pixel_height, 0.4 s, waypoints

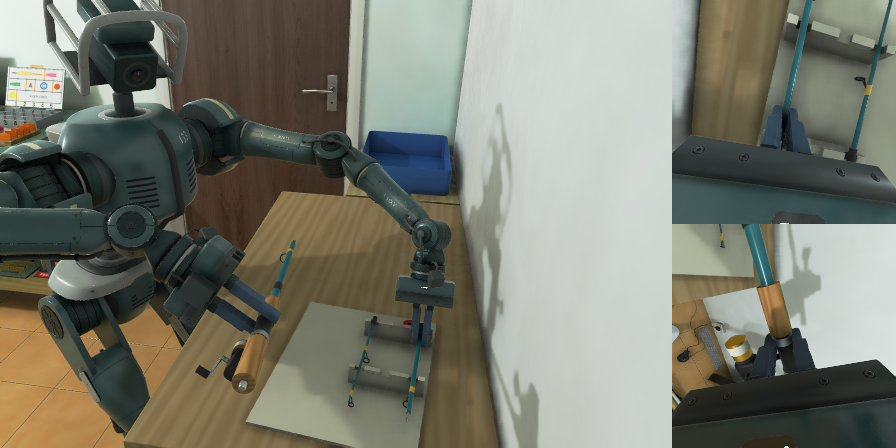R -84 425 569, 82 54 -18, 57 -81 13, 21. L 183 654 832, -8 91 -41, -97 2 23, 8. Base. Camera 699, 1 44 90, 100 -3 0

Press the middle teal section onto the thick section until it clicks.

R263321275500500500479 L422314105500500500492 B500500500
